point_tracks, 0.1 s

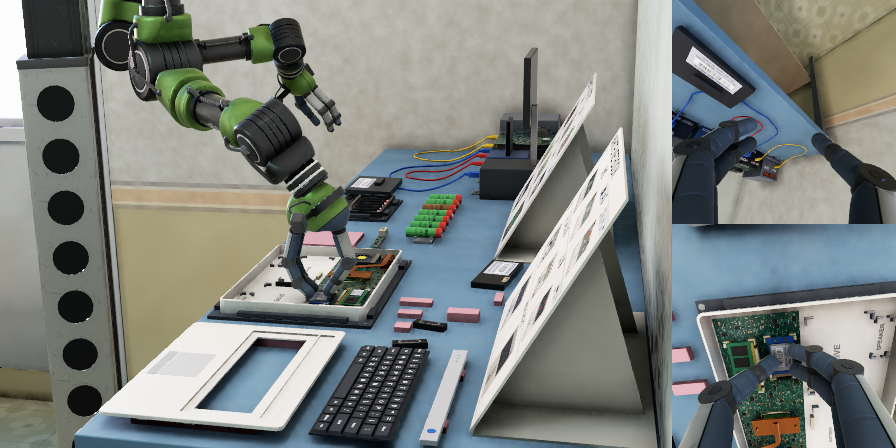R -24 91 1490, 2 97 25, -97 -5 25, 10, tips 0 -14 145, 12 12 146, -12 13 146. L -28 -232 2315, 51 73 46, -52 -16 84, 59, tips 0 39 146, 12 -37 147, -12 -37 147. Base. Camera 503, -3 -97 -26
0: (316.6, 205.0, 1.460)
1: (328.2, 285.8, 1.487)
2: (308.5, 284.6, 1.494)
3: (0.000, -0.014, 0.145)
4: (0.012, 0.012, 0.146)
5: (-0.012, 0.013, 0.146)
10: (294.9, 78.0, 2.261)
11: (313.9, 118.9, 2.348)
12: (331.8, 121.6, 2.282)
13: (0.000, 0.039, 0.146)
14: (0.012, -0.037, 0.147)
15: (-0.012, -0.037, 0.147)
base: (0.000, 0.000, 0.000)

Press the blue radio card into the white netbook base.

0: (316.2, 201.8, 1.459)
1: (331.3, 283.0, 1.484)
2: (304.6, 281.3, 1.494)
3: (0.000, -0.020, 0.145)
4: (0.012, 0.019, 0.146)
5: (-0.012, 0.019, 0.146)
10: (295.0, 77.8, 2.260)
11: (314.0, 118.7, 2.348)
12: (332.0, 121.4, 2.282)
13: (0.000, 0.040, 0.145)
